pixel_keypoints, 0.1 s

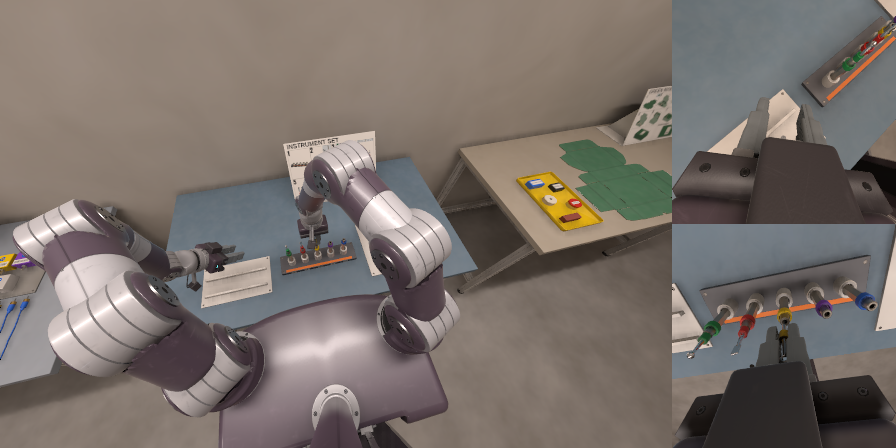R -77 61 828, 0 55 84, 97 -19 12, 11. L -350 99 782, 41 -5 91, 80 50 -33, 34. Base. Camera 890, 0 -54 -84

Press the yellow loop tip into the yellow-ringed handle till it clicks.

R476499509476525509482524508 L367551500405547500395535500 B500500500
